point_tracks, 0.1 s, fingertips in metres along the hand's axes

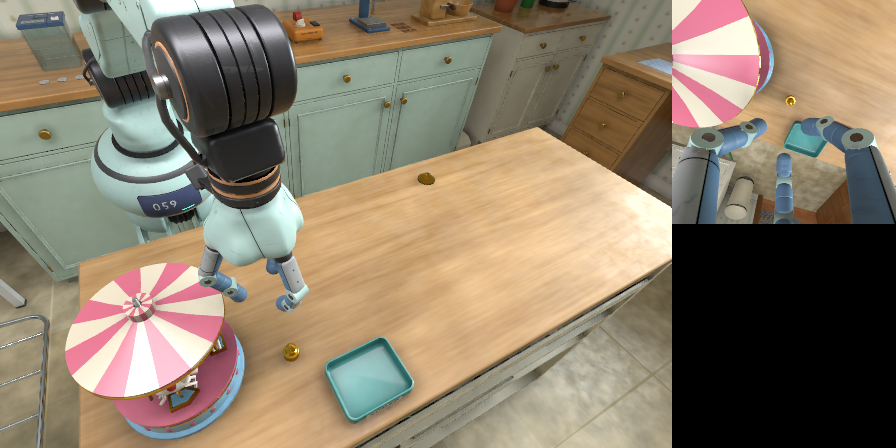R -84 72 419, -4 70 71, 94 -21 26, 44, tips 0 -30 147, 26 15 146, -26 15 147. Base. Camera 548, 3 -70 -71
0: (251.1, 210.6, 0.334)
1: (237.1, 291.0, 0.411)
2: (290.4, 277.4, 0.427)
3 thumb: (0.000, -0.030, 0.147)
4 index: (0.026, 0.015, 0.146)
5 middle: (-0.026, 0.015, 0.147)
base: (0.000, 0.000, 0.000)

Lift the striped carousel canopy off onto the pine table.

0: (194.7, 200.5, 0.310)
1: (191.3, 290.3, 0.385)
2: (249.0, 271.3, 0.406)
3 thumb: (0.000, -0.031, 0.146)
4 index: (0.026, 0.015, 0.147)
